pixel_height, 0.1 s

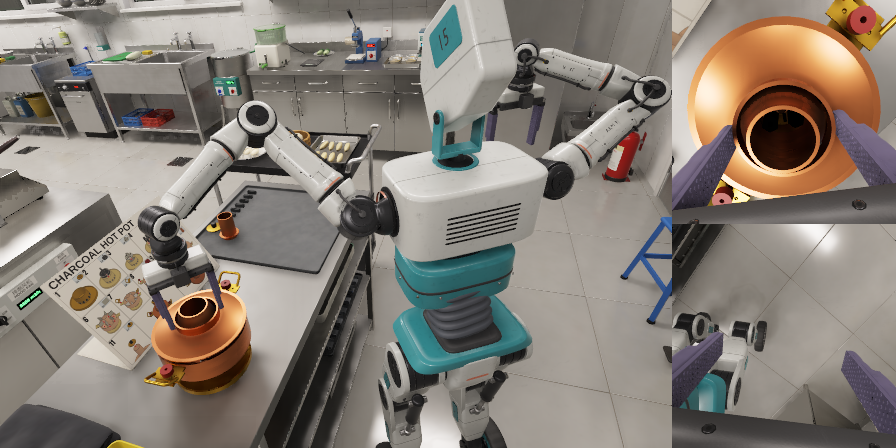R 480 530 1126, 0 100 0, 97 0 24, 128. L -388 682 659, 0 100 1, 86 0 50, 103. Base. Camera 859, -5 57 82, 100 8 0

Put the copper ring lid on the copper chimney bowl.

R509143329 L195313173500500500490 B500500500
